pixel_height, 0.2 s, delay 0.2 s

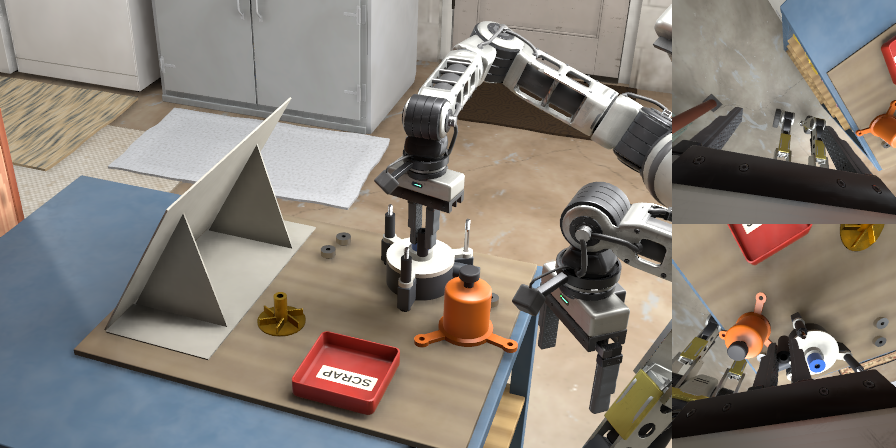R 126 798 1256, 1 100 0, -82 0 57, 16. L 267 730 856, 0 100 0, -31 0 95, 110. Base. Camera 963, -1 52 85, 100 1 0

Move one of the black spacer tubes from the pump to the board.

R387285095500491500484 L571368233500500500500 B500500500
